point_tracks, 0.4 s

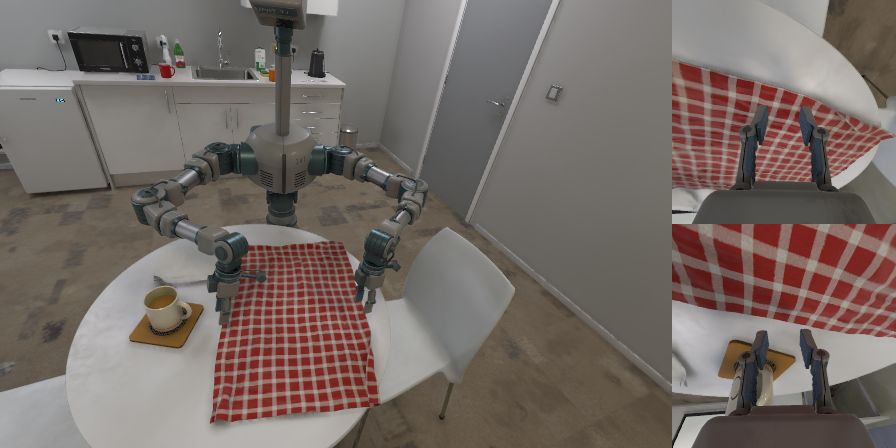R -320 250 902, -26 87 42, 45 49 -74, 41. L 84 242 986, -16 86 48, 45 49 -74, 41. Base. Camera 1562, 10 -81 -57
0: (226.0, 278.0, 0.852)
1: (219.1, 304.6, 0.925)
2: (223.3, 319.8, 0.879)
10: (370.5, 270.9, 0.928)
11: (367.5, 308.7, 0.963)
12: (357.3, 295.3, 1.008)
base: (0.000, 0.000, 0.000)

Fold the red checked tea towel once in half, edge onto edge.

0: (223.5, 271.5, 0.877)
1: (222.9, 293.8, 0.965)
2: (221.3, 309.0, 0.919)
10: (365.8, 265.0, 0.955)
11: (362.1, 299.1, 1.003)
12: (357.5, 285.2, 1.048)
